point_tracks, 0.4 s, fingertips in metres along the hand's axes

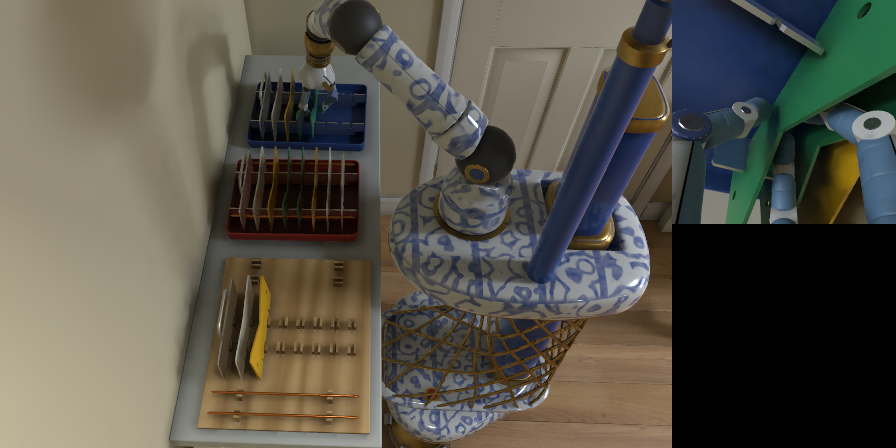R -59 -302 1610, -11 61 78, -99 -11 -5, 23, tips 0 -20 147, 17 10 146, -17 9 147. Base. Camera 1143, -2 -60 -80
0: (315.9, 69.8, 1.515)
1: (320.5, 107.9, 1.611)
2: (303.9, 105.9, 1.608)
3 thumb: (0.000, -0.020, 0.147)
4 index: (0.017, 0.010, 0.146)
5 middle: (-0.017, 0.009, 0.147)
base: (0.000, 0.000, 0.000)

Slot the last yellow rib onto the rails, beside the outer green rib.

0: (312.9, 51.1, 1.469)
1: (319.8, 91.0, 1.564)
2: (302.4, 89.5, 1.564)
4 index: (0.017, 0.010, 0.147)
5 middle: (-0.017, 0.010, 0.147)
